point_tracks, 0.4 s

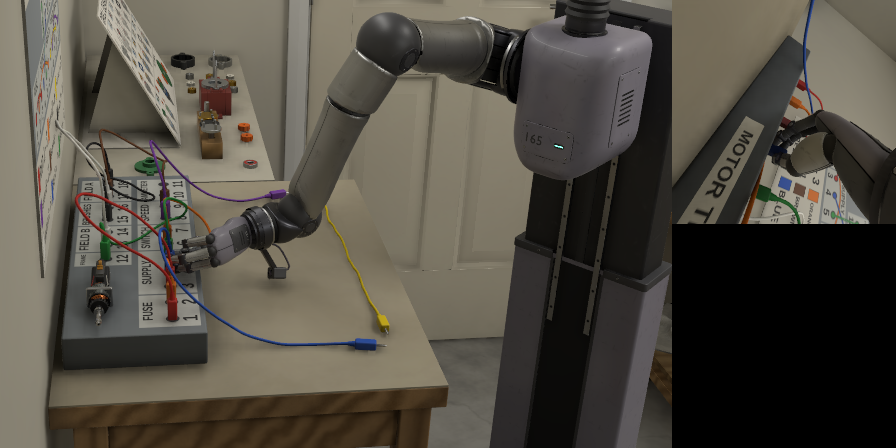R -235 53 1629, -97 19 16, -11 23 -97, 5, tips 7 31 103, 20 47 105, 5 51 105, -9 37 46. Base. Camera 1700, 5 -90 -42
0: (252.7, 244.3, 1.610)
1: (175.8, 257.2, 1.641)
2: (171.4, 261.7, 1.617)
3: (0.007, 0.031, 0.103)
4: (0.020, 0.047, 0.105)
5: (0.005, 0.051, 0.105)
6: (-0.009, 0.037, 0.046)
base: (0.000, 0.000, 0.000)

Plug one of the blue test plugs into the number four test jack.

0: (252.2, 246.4, 1.613)
1: (175.5, 259.7, 1.643)
2: (172.0, 263.7, 1.624)
3: (0.019, 0.070, 0.078)
4: (0.015, 0.026, 0.094)
5: (0.004, 0.029, 0.093)
6: (-0.009, 0.037, 0.047)
